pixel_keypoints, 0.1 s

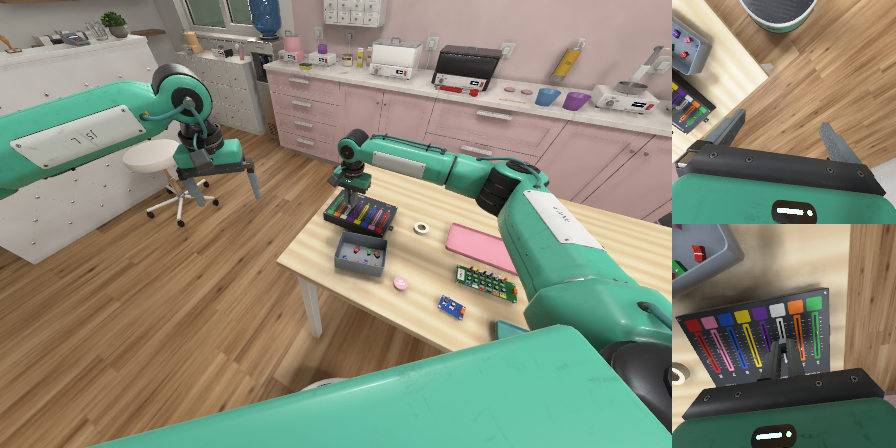R 49 -72 763, 0 68 74, -88 -35 32, 10. L -240 -62 505, 0 68 74, -98 15 -14, 110. Camera 1374, 0 -67 -74

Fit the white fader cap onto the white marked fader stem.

R515425506516470508511468503 L371384501
